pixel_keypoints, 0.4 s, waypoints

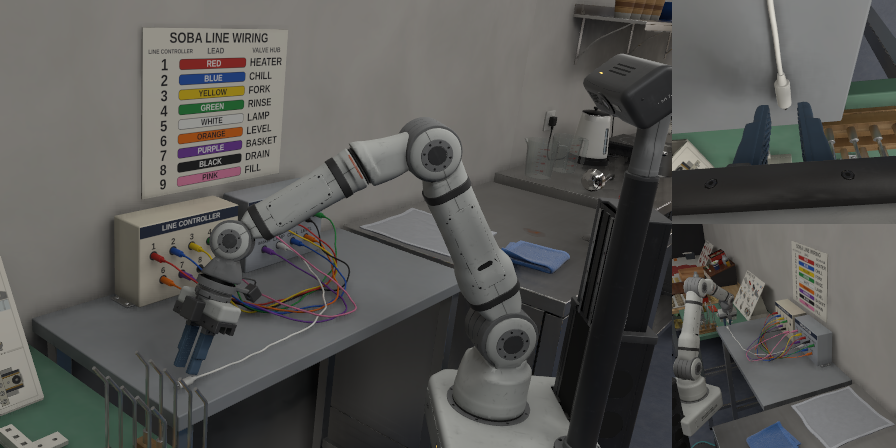R -254 238 1241, -35 94 -1, 76 27 -60, 23. Base. Camera 681, 9 -94 -32

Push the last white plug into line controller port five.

R376629507344720507360734507 B500500500
